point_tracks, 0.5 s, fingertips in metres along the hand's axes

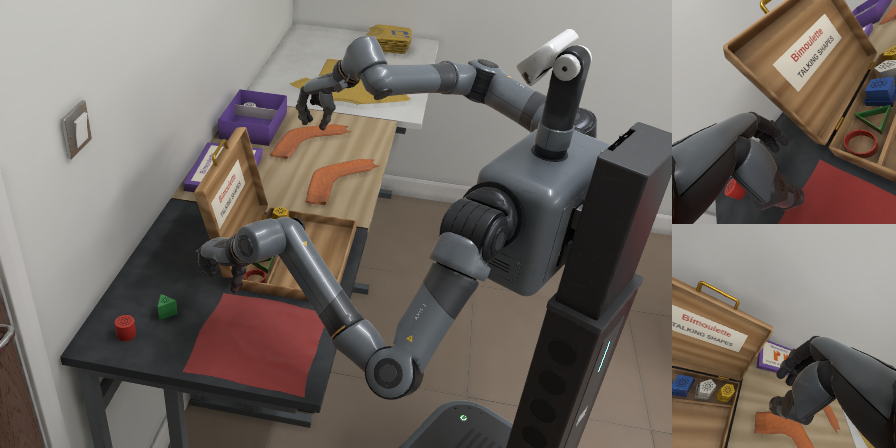R -50 -244 1719, -9 79 60, -84 -39 38, 27, tips 17 25 124, 25 69 125, 6 68 124, -13 41 67. L -246 112 1561, -17 73 66, 75 52 -39, 63, tips 16 -7 123, 27 -86 125, 6 -87 125, -13 -40 67. Base. Camera 1102, 5 -81 -58
0: (318.0, 73.4, 1.647)
1: (322.2, 123.3, 1.710)
2: (305.7, 116.5, 1.729)
3 thumb: (0.017, 0.025, 0.124)
4 index: (0.025, 0.069, 0.125)
5 middle: (0.006, 0.068, 0.124)
6 ring: (-0.013, 0.041, 0.067)
10: (224.3, 234.8, 1.482)
11: (234.1, 286.0, 1.545)
12: (207.3, 264.7, 1.577)
13 thumb: (0.016, -0.007, 0.123)
14 index: (0.027, -0.086, 0.125)
15 middle: (0.006, -0.087, 0.125)
16 ring: (-0.013, -0.040, 0.067)
base: (0.000, 0.000, 0.000)

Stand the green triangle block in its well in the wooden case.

0: (317.9, 73.4, 1.648)
1: (322.0, 123.2, 1.711)
2: (305.7, 116.6, 1.729)
4 index: (0.025, 0.068, 0.125)
10: (165.9, 243.5, 1.474)
11: (176.7, 297.5, 1.527)
12: (160.2, 272.9, 1.576)
15 middle: (0.006, -0.086, 0.125)
